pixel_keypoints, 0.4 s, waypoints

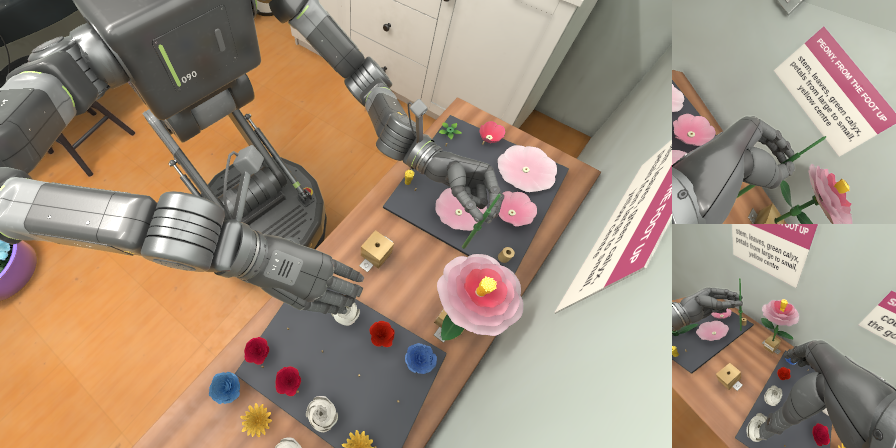R -23 63 558, 19 15 97, 90 37 -23, 96, tips 15 -12 123, 21 106 124, 4 106 125, -13 107 122, -28 104 102. L 248 -18 625, 12 88 -46, -99 13 -1, 2, tips 15 -37 124, 24 -55 125, 6 -55 125, -10 -43 56, -22 -42 51. Base. Camera 747, -5 -46 -89

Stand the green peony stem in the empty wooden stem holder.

R460555498451539499519584499 L544391519541474521551474519t502483494i498508497m500508496r500500500l500500500 B500500500
